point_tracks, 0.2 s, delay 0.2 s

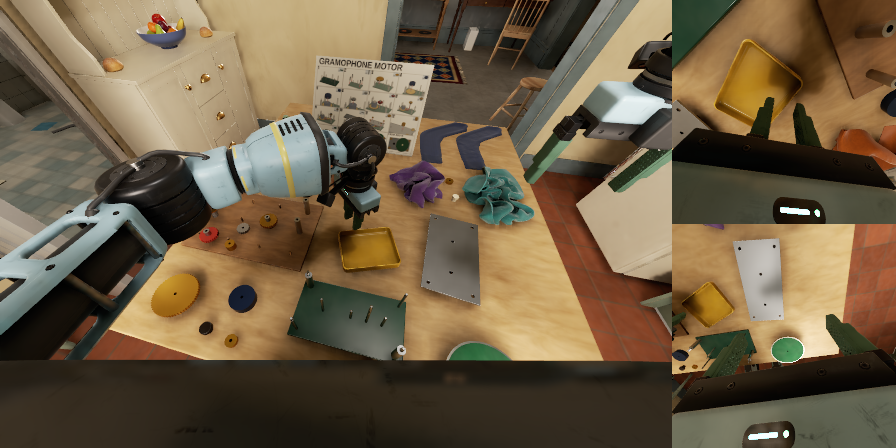R 363 -69 338, 1 62 78, 98 13 -11, 110. L 41 -11 555, -1 61 79, -50 -69 53, 28. Base. Head 0 52. Camera 532, 0 -62 -79
0: (667.5, 90.6, 0.244)
1: (528.9, 172.4, 0.345)
2: (624.5, 181.7, 0.330)
10: (355.5, 182.0, 0.460)
11: (346.6, 212.1, 0.567)
12: (357.1, 225.4, 0.542)
base: (0.000, 0.000, 0.000)
head: (0.002, 0.907)

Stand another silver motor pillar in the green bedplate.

0: (666.4, 90.4, 0.244)
1: (528.3, 172.2, 0.346)
2: (623.7, 181.4, 0.331)
10: (355.3, 181.9, 0.460)
11: (346.5, 212.1, 0.568)
12: (356.9, 225.3, 0.542)
base: (0.026, -0.004, 0.203)
